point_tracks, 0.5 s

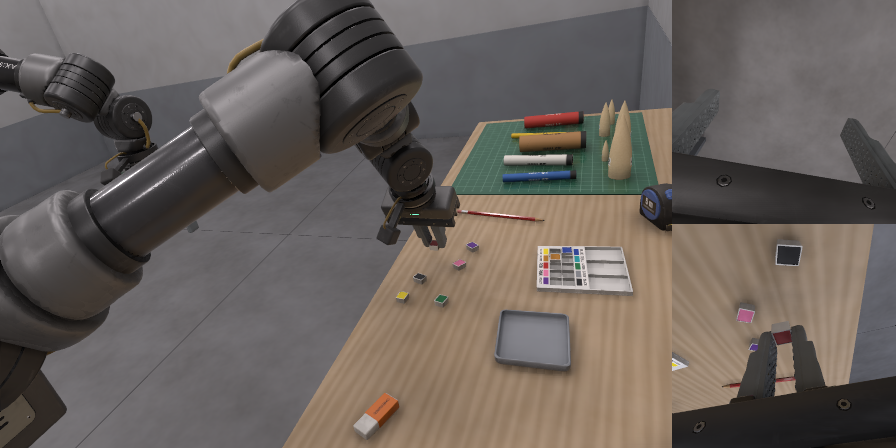R 171 27 795, 39 58 72, -86 -5 51, 15. L -319 0 871, 22 87 45, -87 -3 48, 110. Camera 474, -22 -87 -45
0: (415.0, 195.6, 0.709)
1: (443.3, 238.9, 0.786)
2: (423.6, 237.7, 0.804)
10: (142.6, 164.6, 0.818)
11: (145.0, 221.8, 0.903)
12: (192.6, 223.9, 0.840)

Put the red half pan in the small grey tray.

0: (464.3, 220.0, 0.597)
1: (490.2, 267.8, 0.675)
2: (468.8, 265.8, 0.691)
10: (142.5, 164.6, 0.817)
11: (144.9, 221.9, 0.902)
12: (192.6, 224.0, 0.840)
